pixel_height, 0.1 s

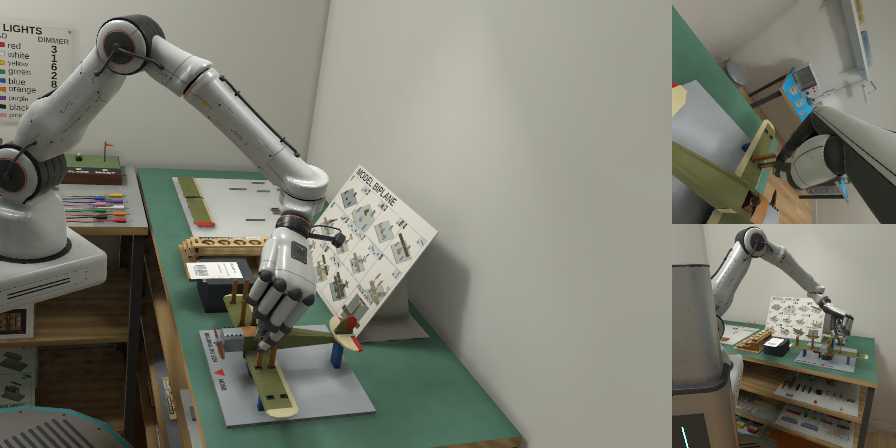R -25 669 1051, -37 90 -23, 32 -11 -94, 0, tips 22 57 176, 23 77 179, 9 64 89, -14 61 79, -31 60 72. Base. Camera 793, 6 38 92, 99 -16 0

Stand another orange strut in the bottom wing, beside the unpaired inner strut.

R262339123t503517494i503482493m500500500r500500500l501500501 B500500500
